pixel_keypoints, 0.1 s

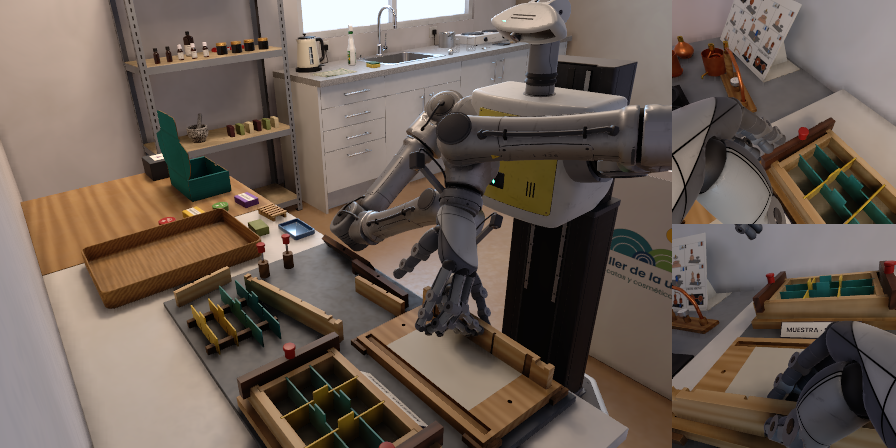R 270 191 945, 43 87 -23, -82 27 -50, 10, tips 16 36 134, 25 62 136, 7 63 135, -11 63 131. L 114 108 759, -55 76 35, -25 -55 80, 104, tips 9 10 133, 25 -112 135, 6 -113 135, -11 -113 131. Base. Camera 1449, -6 -90 -43

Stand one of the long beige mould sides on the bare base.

R610566503645647499638653504t500515495i499492497m500496498r500498499 L624516500559567500590648500t500500500m500500500r500500500 B500500500
